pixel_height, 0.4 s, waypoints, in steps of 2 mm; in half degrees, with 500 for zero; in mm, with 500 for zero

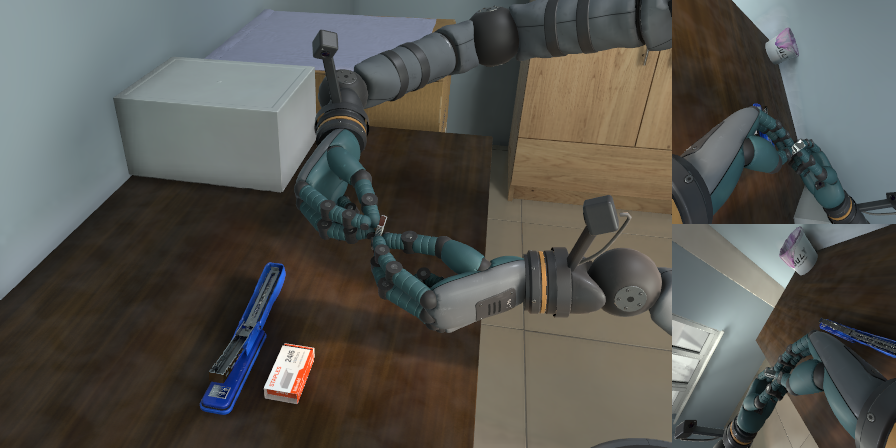R 28 348 552, 56 16 -81, -80 33 -49, 0, tips 15 43 123, 23 53 125, 6 52 125, -10 42 60, -22 41 54. L 48 365 532, -71 -11 69, 68 -35 64, 0, tips 15 -42 122, 23 -54 125, 6 -53 124, -9 -41 61, -21 -40 55. Camera 1277, -1 54 84, 100 1 0

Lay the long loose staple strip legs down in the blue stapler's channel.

R366220464t500504499i500499500m500500499r500500500l501500500 L385243456500500500500t500499500i500502499m500501499r500500500l500501500
